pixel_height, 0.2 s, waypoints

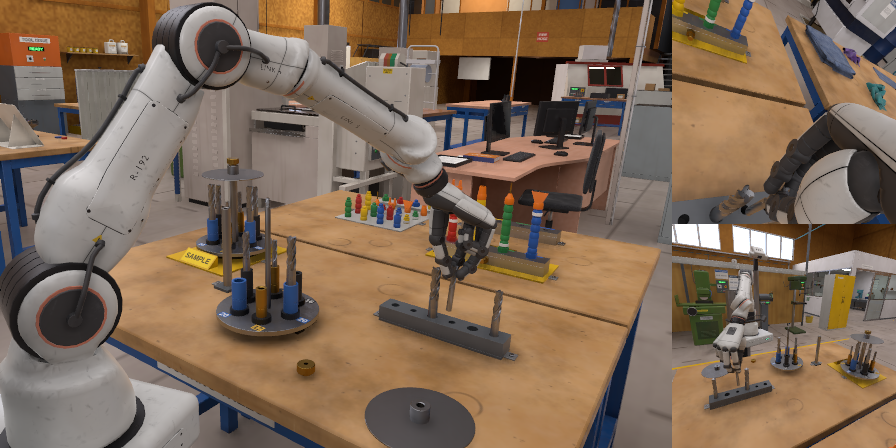R 251 382 1020, 0 100 0, 94 0 33, 0, tips 22 53 176, 34 72 178, 9 76 178, -14 58 82, -31 59 75. Base. Camera 539, 1 28 96, 100 -3 0

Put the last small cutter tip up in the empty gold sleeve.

R438252192499512500500t500510497i498495498m499493497r499501498l500501498 B500500500
